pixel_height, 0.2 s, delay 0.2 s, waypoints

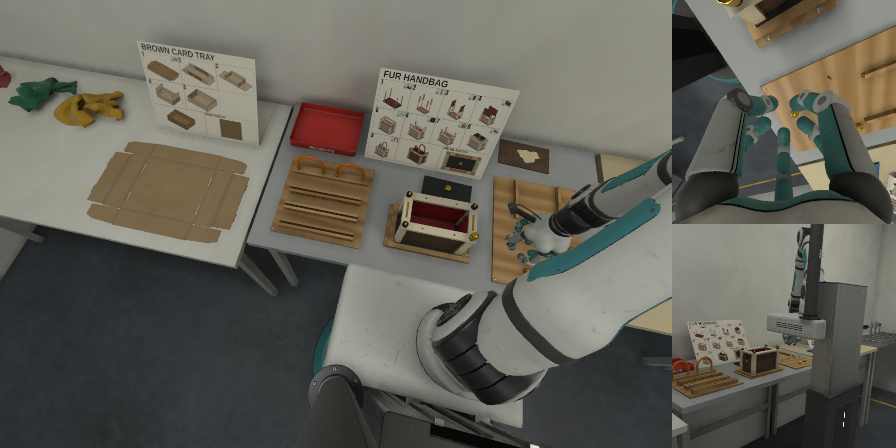R 502 782 268, -1 100 1, 100 1 -1, 34, tips 0 -25 147, 24 -8 147, 15 20 146, -15 20 146, -24 -8 146. Base. Camera 938, 0 92 39, 100 0 0

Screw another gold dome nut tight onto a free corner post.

R537257110500418499501t500501499i500500500m501500500r500501500l499499500
